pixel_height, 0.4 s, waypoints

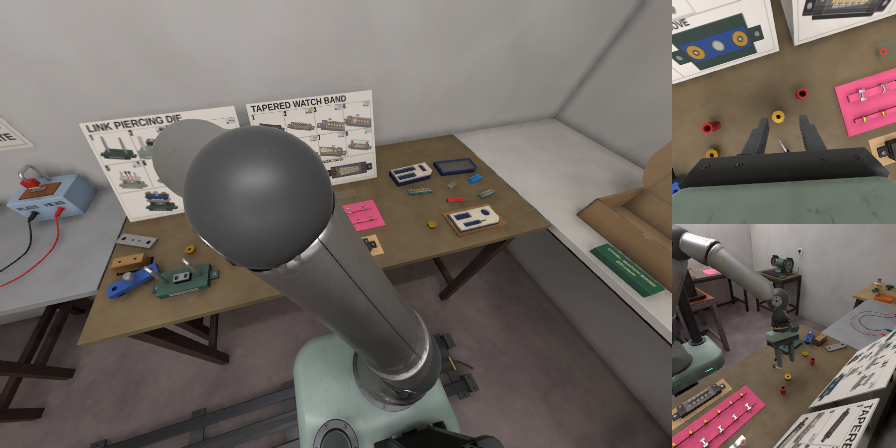R -277 478 426, 4 94 34, 100 -5 4, 44. Base. Camera 585, 0 79 62, 100 0 0

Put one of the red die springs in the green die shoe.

R256205088528505506500 B500500500
